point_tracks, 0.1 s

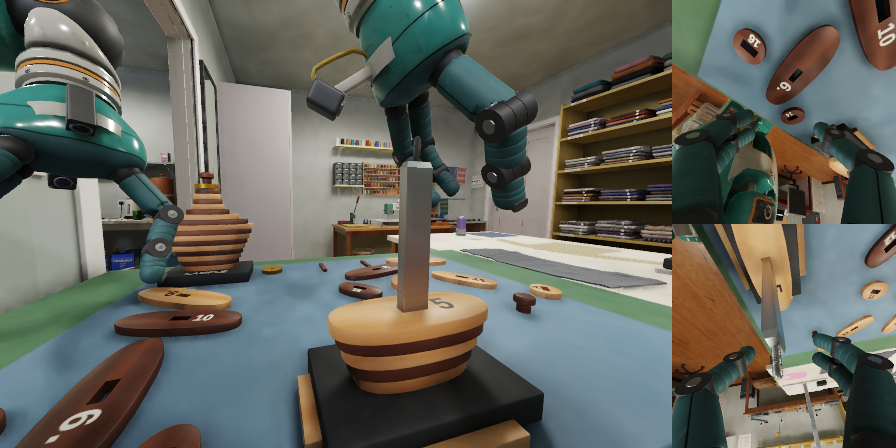R 110 -31 191, 49 84 21, -11 -18 98, 63, tips 0 -41 145, 12 40 146, -12 40 146. L -186 37 162, 27 94 -21, 59 1 81, 65, tips 0 42 145, 12 -40 147, -12 -40 147. Base. Head 0 5. Camera 1036, 0 -100 -9
0: (403.4, 44.7, 0.166)
1: (505.7, 188.0, 0.150)
2: (436.7, 186.1, 0.232)
3: (0.000, -0.041, 0.145)
4: (0.012, 0.040, 0.146)
5: (-0.012, 0.040, 0.146)
10: (74.6, 132.4, 0.188)
11: (152.2, 265.1, 0.197)
12: (-33.1, 286.1, 0.128)
13: (0.000, 0.042, 0.145)
14: (0.012, -0.040, 0.147)
15: (-0.012, -0.040, 0.147)
base: (0.000, 0.000, 0.000)
head: (0.000, 0.087)

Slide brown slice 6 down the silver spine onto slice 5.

0: (463.4, 16.8, 0.179)
1: (564.9, 145.1, 0.163)
2: (479.6, 157.6, 0.245)
5: (-0.012, 0.039, 0.146)
10: (111.6, 176.7, 0.215)
11: (159.5, 298.5, 0.198)
12: (-3.7, 318.8, 0.149)
14: (0.012, -0.041, 0.147)
15: (-0.012, -0.041, 0.147)
head: (0.000, 0.090)
